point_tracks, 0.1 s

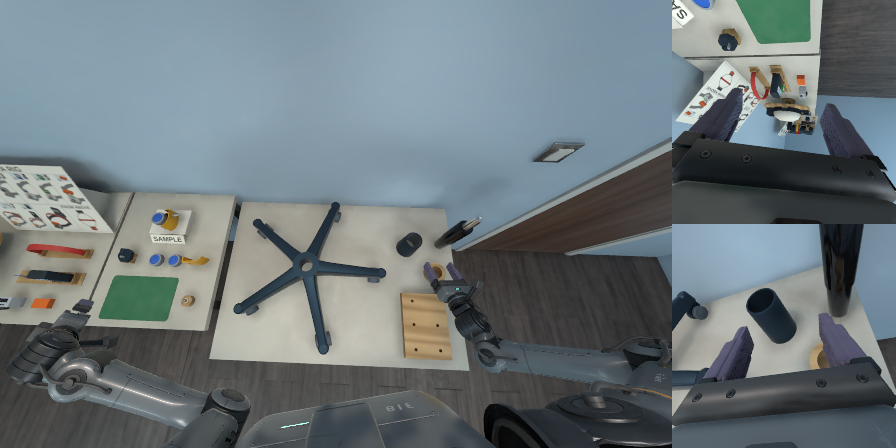R 366 153 797, -11 -64 76, 98 4 17, 80. L -702 261 594, -65 1 76, -37 86 -34, 94. Base. Head -8 69. Camera 965, 0 -36 -93
0: (455.2, 296.2, 0.706)
1: (425.0, 266.0, 0.788)
2: (450.3, 266.2, 0.805)
10: (57.5, 338.4, 0.503)
11: (53.2, 343.9, 0.575)
12: (86.4, 300.3, 0.613)
base: (0.000, 0.000, 0.000)
head: (-0.141, 1.200)

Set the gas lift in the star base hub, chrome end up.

0: (464.8, 288.5, 0.713)
1: (439.4, 256.0, 0.795)
2: (467.0, 258.5, 0.796)
10: (57.6, 338.3, 0.503)
11: (53.2, 343.9, 0.575)
12: (86.4, 300.3, 0.613)
head: (-0.139, 1.198)
